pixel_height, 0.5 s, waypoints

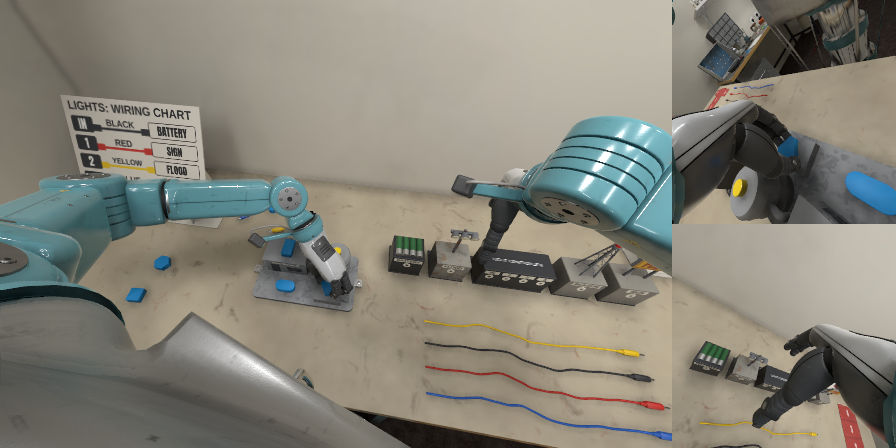R 241 346 268, 0 100 0, 48 0 88, 96, tips 15 -12 123, 21 106 124, 4 106 125. L -19 562 278, 0 100 0, -76 0 65, 26, tips 15 -27 124, 21 -68 125, 4 -68 125. Base. Head 29 52. Camera 609, 0 78 62, 100 0 0

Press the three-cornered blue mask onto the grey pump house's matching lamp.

L326283050500500500485t501488497i500507498m500504499 B500500500
